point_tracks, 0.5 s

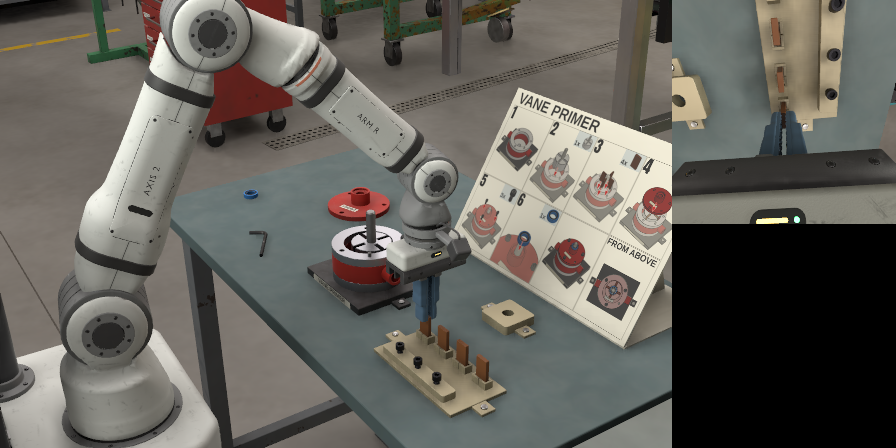R 134 130 1347, 4 89 44, -86 26 -44, 5. Camera 1632, -4 -89 -45
0: (425.5, 238.5, 1.294)
1: (431.6, 307.3, 1.353)
2: (418.1, 312.3, 1.342)

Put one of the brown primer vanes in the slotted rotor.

0: (417.3, 203.0, 1.296)
1: (422.5, 273.7, 1.354)
2: (411.6, 277.4, 1.345)
